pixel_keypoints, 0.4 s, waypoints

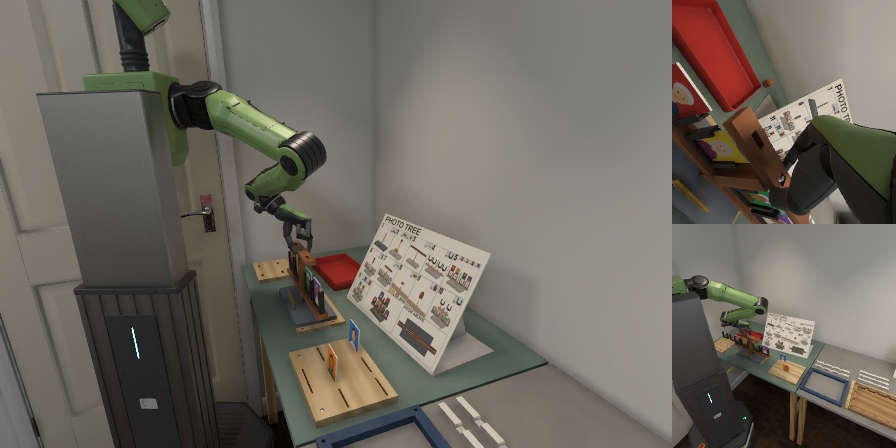R -104 75 1068, 17 94 -29, 93 -6 35, 13, tips 15 28 124, 15 67 126, 7 45 62, -10 43 55. Base. Camera 558, -3 -96 -28

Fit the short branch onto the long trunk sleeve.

R460483499462540503469539498t501516496i503484496m500500501r500499501 B500500500
